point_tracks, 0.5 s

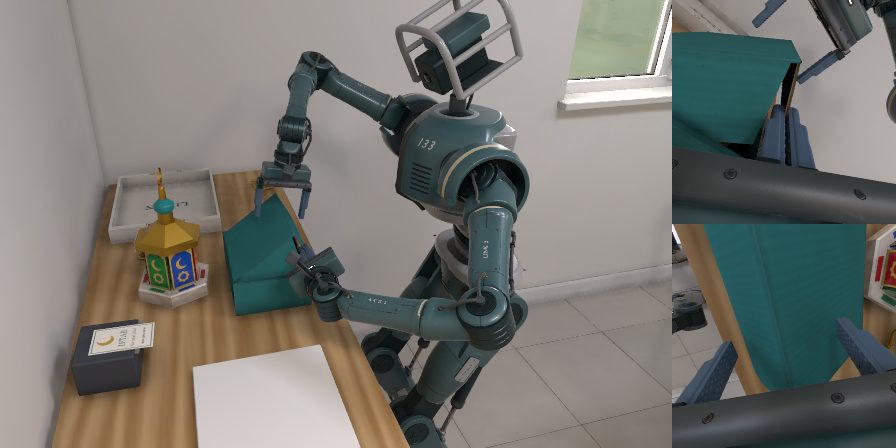R -138 -29 1351, -19 91 38, -93 -4 -36, 100. L -69 61 1246, -28 -43 86, 85 -52 2, 2. Base. Camera 754, 0 -89 -45
0: (286.2, 164.8, 1.305)
1: (302.2, 212.4, 1.372)
2: (254.5, 210.0, 1.330)
10: (317.7, 277.5, 1.143)
11: (308.4, 247.4, 1.246)
12: (300.0, 252.5, 1.245)
base: (0.000, 0.000, 0.000)

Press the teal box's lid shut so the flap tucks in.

0: (286.0, 166.9, 1.307)
1: (299.4, 214.4, 1.373)
2: (256.1, 211.8, 1.334)
10: (316.7, 277.6, 1.143)
11: (307.7, 248.1, 1.246)
12: (299.8, 252.5, 1.246)
